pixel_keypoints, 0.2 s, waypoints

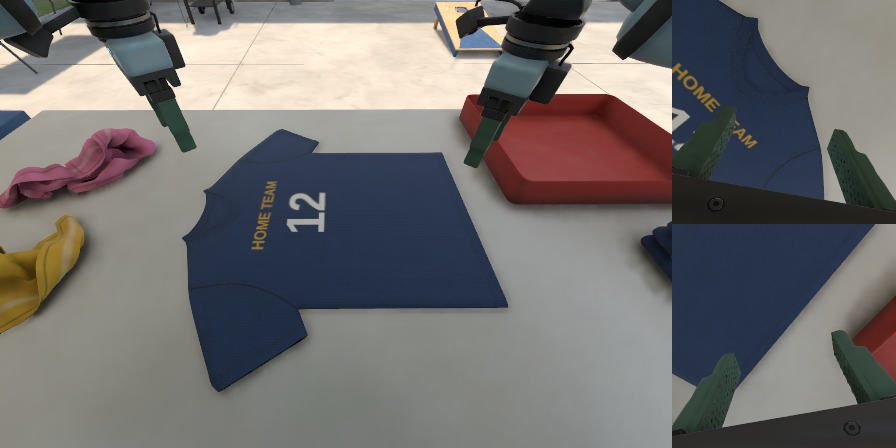R 220 -118 395, 0 64 77, 63 -60 50, 76. L -236 -140 392, 0 64 77, -63 -59 50, 76. Base. Head 0 50. Camera 363, 0 -64 -77

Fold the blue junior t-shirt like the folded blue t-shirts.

R678255567632405552644362552 L309234571346347554358388555 B500500500
